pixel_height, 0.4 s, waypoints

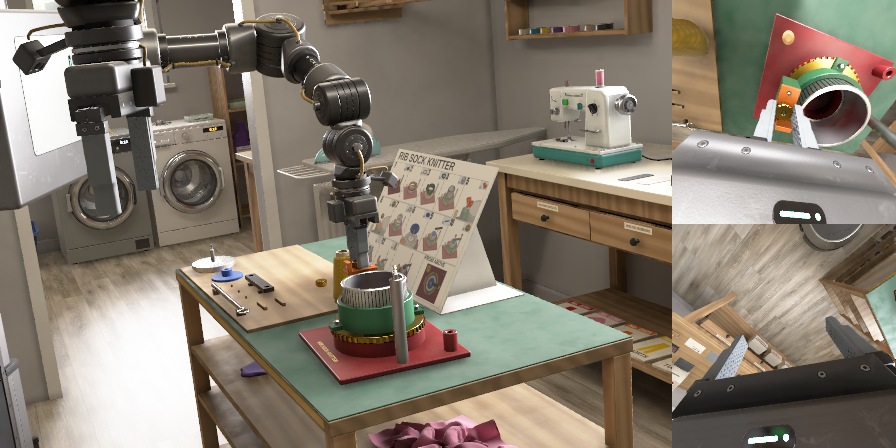R -213 130 821, 0 100 0, 8 0 100, 110. L 0 412 1526, 0 100 0, 38 0 -93, 23. Base. Camera 557, -2 22 98, 99 10 0

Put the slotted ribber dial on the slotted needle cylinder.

R127188427 L356247165500500500509 B500500500
